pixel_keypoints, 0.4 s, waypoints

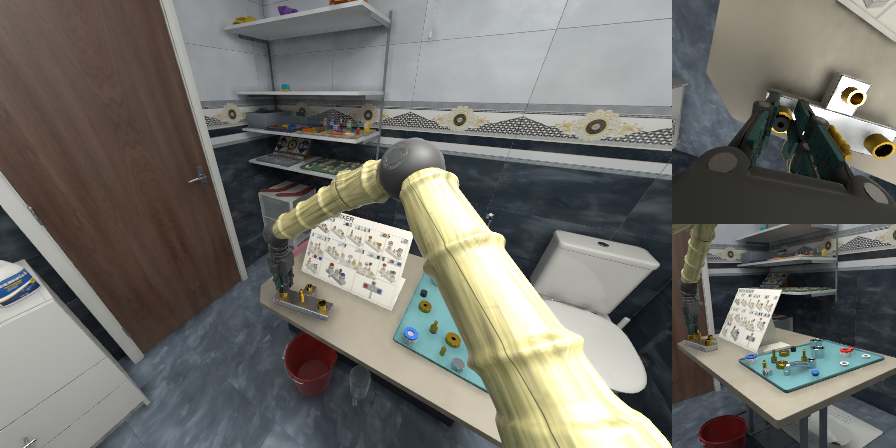R -197 229 856, -1 86 51, 93 19 -30, 22. Base. Camera 703, 0 -86 -51

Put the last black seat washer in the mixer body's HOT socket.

R444552502441585505455592498 B500500500
